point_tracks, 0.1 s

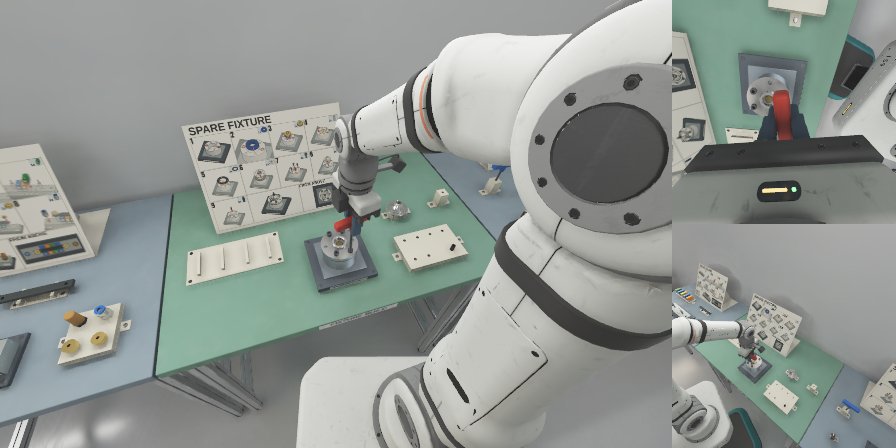R 38 5 617, 0 66 75, 48 66 -58, 17. Camera 1489, 0 -65 -76
0: (355.1, 184.1, 0.526)
1: (347.7, 219.7, 0.627)
2: (356.3, 231.0, 0.606)

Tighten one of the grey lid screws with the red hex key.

0: (355.0, 184.5, 0.526)
1: (352.0, 222.2, 0.623)
2: (352.2, 229.2, 0.609)
